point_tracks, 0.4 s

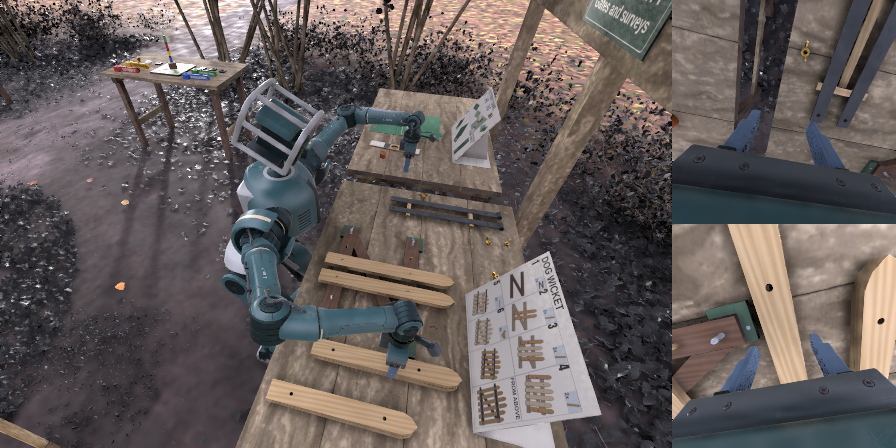R 153 364 877, -3 73 68, -23 66 -72, 70. L 312 -259 1434, -2 73 68, -25 65 -71, 64. Base. Camera 922, 2 -73 -68
0: (399.0, 336.0, 0.795)
1: (393.5, 342.7, 0.909)
2: (390.1, 374.7, 0.845)
10: (410.7, 139.3, 1.353)
11: (404.9, 169.2, 1.404)
12: (406.7, 159.2, 1.464)
base: (0.000, 0.000, 0.000)

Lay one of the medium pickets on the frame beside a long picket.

0: (397.2, 341.1, 0.816)
1: (392.1, 347.0, 0.930)
2: (388.7, 378.6, 0.865)
10: (410.7, 139.4, 1.352)
11: (405.0, 169.3, 1.404)
12: (406.7, 159.2, 1.464)
